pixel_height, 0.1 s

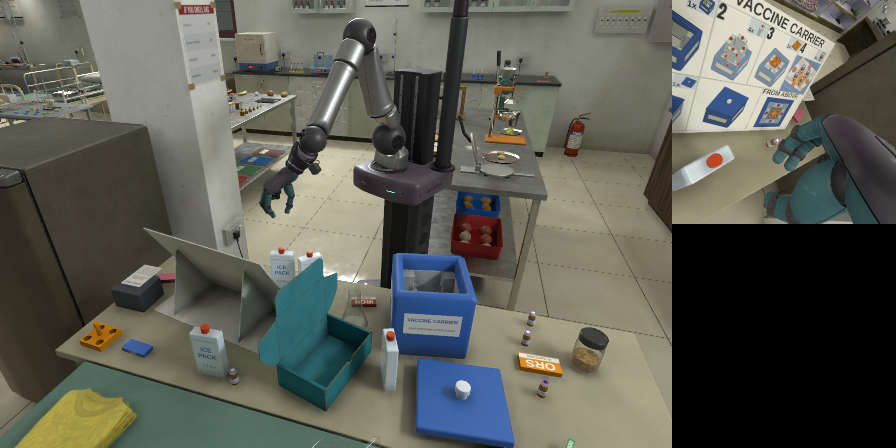R -177 547 1104, -3 99 11, -93 1 -36, 29, tips 15 25 124, 24 69 125, 6 69 125, -10 40 66, -22 39 59. Base. Camera 793, -1 47 88, 100 1 0

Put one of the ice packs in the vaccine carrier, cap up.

R279224215503514502501t500500500i500499500m500500500r500501500l500500500
